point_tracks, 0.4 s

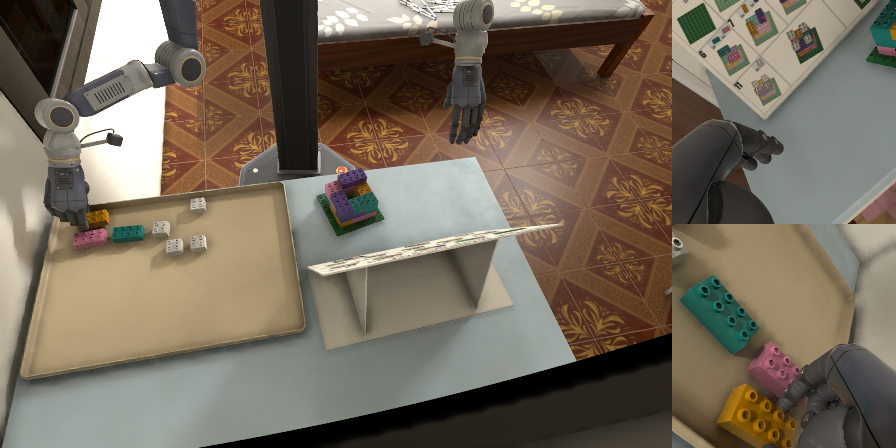R -582 -13 951, -24 56 79, 23 82 -52, 13, tips 15 26 124, 17 66 125, 6 43 71, -10 40 63, -21 39 57. L 285 -253 1018, -3 54 84, -3 -84 54, 96, tips 15 12 123, 21 -106 124, 4 -106 125, -12 -107 122, -28 -104 102. Base. Camera 836, 4 -55 -84
0: (70.1, 184.2, 0.856)
1: (84.6, 211.5, 0.959)
2: (83.3, 223.3, 0.942)
3: (0.015, 0.026, 0.124)
4: (0.017, 0.066, 0.125)
5: (0.006, 0.043, 0.071)
6: (-0.010, 0.040, 0.063)
7: (-0.021, 0.039, 0.057)
10: (464.2, 80.7, 0.917)
11: (445.7, 105.1, 1.049)
12: (454.1, 138.1, 0.986)
13: (0.015, 0.012, 0.123)
14: (0.021, -0.106, 0.124)
15: (0.004, -0.106, 0.125)
16: (-0.012, -0.107, 0.122)
17: (-0.028, -0.104, 0.102)
base: (0.000, 0.000, 0.000)

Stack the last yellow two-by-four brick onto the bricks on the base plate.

0: (71.1, 173.1, 0.829)
1: (85.9, 205.1, 0.929)
2: (85.2, 212.2, 0.918)
3: (0.020, 0.058, 0.112)
4: (0.020, 0.036, 0.111)
5: (0.006, 0.043, 0.066)
6: (-0.010, 0.040, 0.059)
7: (-0.020, 0.040, 0.054)
10: (464.1, 80.7, 0.917)
11: (445.7, 105.1, 1.049)
12: (454.0, 138.1, 0.986)
16: (-0.013, -0.107, 0.122)
